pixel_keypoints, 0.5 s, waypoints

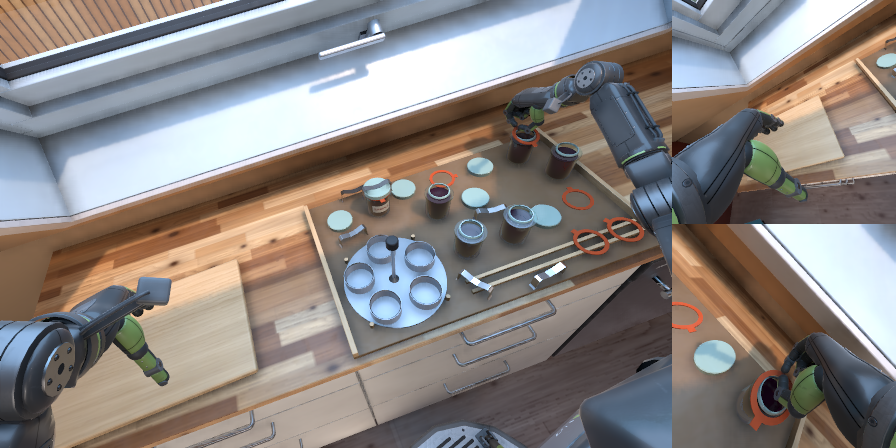R 480 -255 917, 7 53 84, -57 -67 47, 0, tips 17 36 106, 19 53 107, 7 44 67, -10 41 60, -21 40 54. L -250 155 464, 16 62 77, 52 61 -60, 96, tips 15 12 123, 21 -106 124, 4 -106 125, -13 -107 122, -28 -104 102. Base. Camera 720, -16 -62 -77

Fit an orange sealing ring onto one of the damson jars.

R695300504681361503673353506t500502499i500498500m500500500r500500500l500500499 L253609500325725500307621500t500500500 B500500500
